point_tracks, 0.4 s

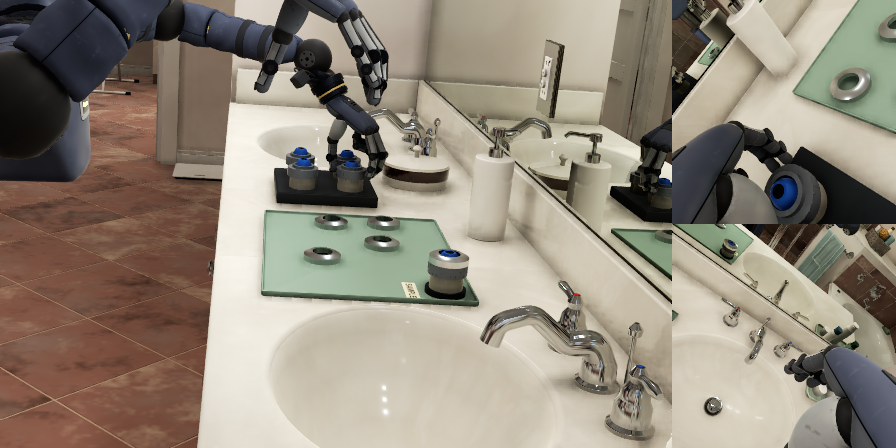R -19 -147 1026, -8 95 29, 100 8 2, 96, tips 15 -12 123, 21 106 124, 4 106 125, -13 107 122, -28 104 102. L 31 -105 1827, -9 95 30, -93 -19 33, 59, tips 15 -10 124, 24 -83 126, 6 -84 126, -10 -41 62, -21 -39 57. Base. Camera 497, 8 -95 -29
0: (326.0, -30.3, 0.990)
1: (262.9, 80.9, 1.024)
2: (371.1, 90.0, 1.027)
3: (0.015, -0.012, 0.123)
4: (0.021, 0.106, 0.124)
5: (0.004, 0.106, 0.125)
6: (-0.013, 0.107, 0.122)
7: (-0.028, 0.104, 0.102)
10: (357.1, 105.3, 1.791)
11: (332.1, 164.1, 1.840)
12: (370.6, 171.0, 1.814)
13: (0.015, -0.010, 0.124)
14: (0.024, -0.083, 0.126)
15: (0.006, -0.084, 0.126)
16: (-0.010, -0.041, 0.062)
17: (-0.021, -0.039, 0.057)
base: (0.000, 0.000, 0.000)

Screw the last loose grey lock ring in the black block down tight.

0: (325.9, -30.3, 0.990)
1: (262.8, 81.0, 1.025)
2: (371.1, 89.9, 1.027)
10: (356.8, 104.9, 1.792)
11: (331.2, 166.6, 1.819)
12: (371.2, 167.8, 1.836)
13: (0.016, -0.010, 0.125)
14: (0.024, -0.084, 0.126)
16: (-0.010, -0.041, 0.064)
17: (-0.021, -0.039, 0.059)
